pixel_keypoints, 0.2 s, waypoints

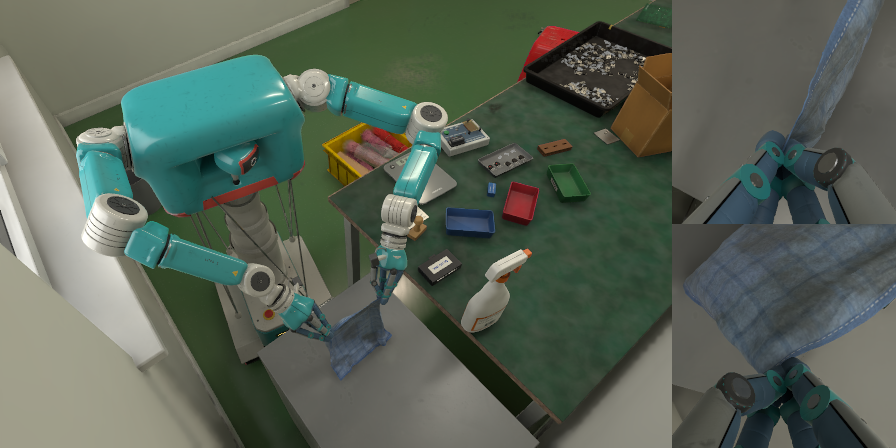R -22 251 982, 70 62 36, 48 -3 -88, 0, tips 0 -2 123, 6 0 128, 0 4 127, -7 0 128. L 113 176 1037, -16 97 18, -96 -12 -24, 0, tips 0 4 124, 8 0 128, 0 -6 128, -5 0 127. Camera 1756, -5 -62 -79

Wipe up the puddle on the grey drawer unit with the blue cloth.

R451617500488660498492662498t500528476i453500455m500453456r547500455 L556535497543606498550606498t500470475i448500454m500549455r547500456
